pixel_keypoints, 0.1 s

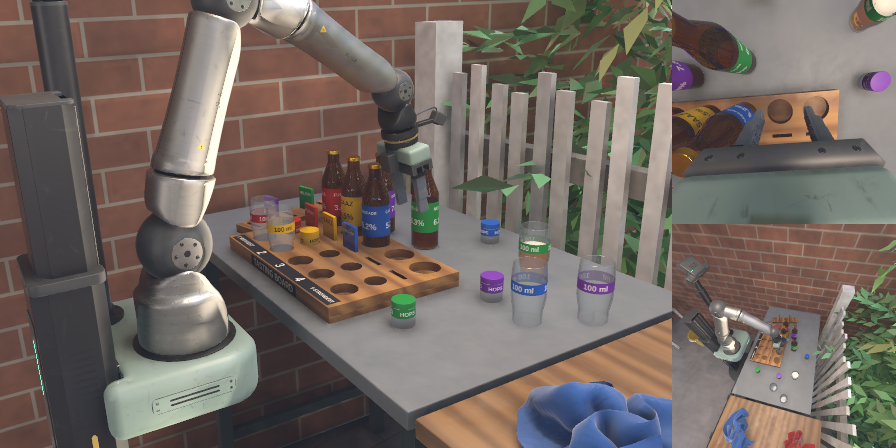R 147 -43 1329, 20 89 40, 51 26 -82, 57. Base. Camera 522, -3 -95 -32

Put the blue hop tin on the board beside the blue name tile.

R588373516585453515609465516
